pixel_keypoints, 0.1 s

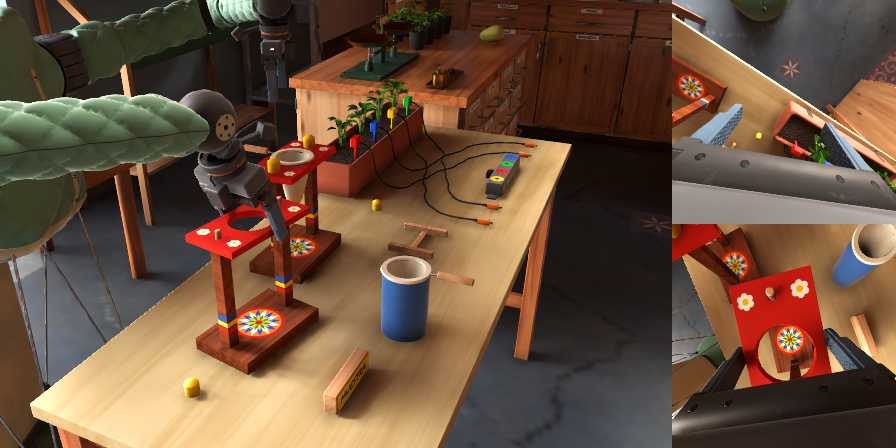R -135 -2 1055, 23 68 69, 81 26 -52, 107. L -138 -320 1536, 1 89 46, 10 -46 88, 110. Base. Camera 697, -1 -89 -46

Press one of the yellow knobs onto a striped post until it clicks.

R394391494391461496451490493 L439221500 B500500500
